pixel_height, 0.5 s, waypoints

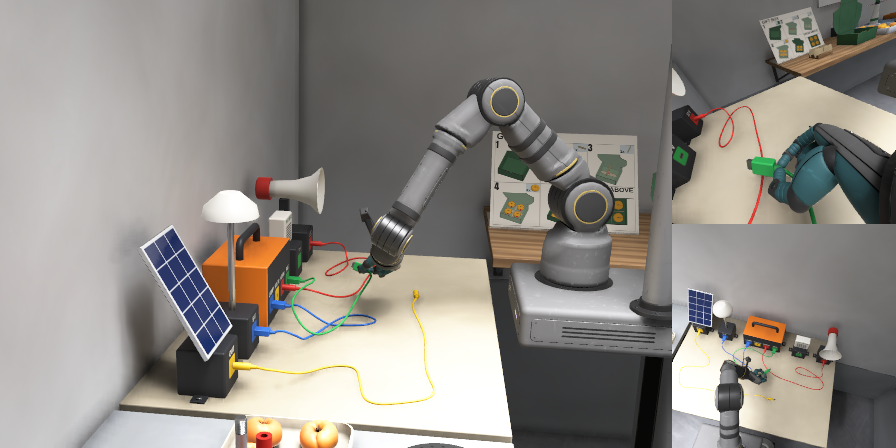R 71 509 1583, -62 58 53, 76 27 59, 0, tips 14 30 91, 16 44 93, 6 38 52. Base. Camera 579, 0 25 97, 100 -1 0

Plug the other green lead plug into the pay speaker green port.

R348261076451471548501t504524483i506478480m500500500 B500500500
